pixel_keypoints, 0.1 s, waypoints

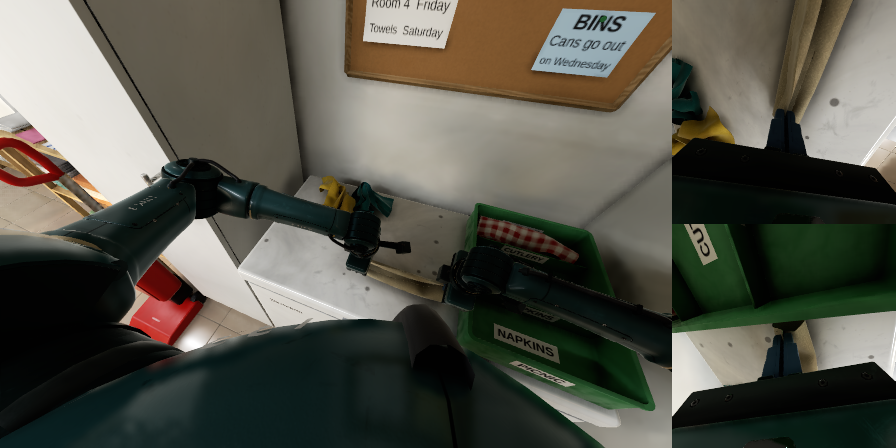R 273 152 563, 15 38 91, -38 88 -30, 2. L 78 94 623, 14 39 91, -37 87 -32, 2. Base. Camera 581, 0 -66 -75

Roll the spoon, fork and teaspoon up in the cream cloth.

R627594486612591493609609491 L524540487524564491528549493 B500500500
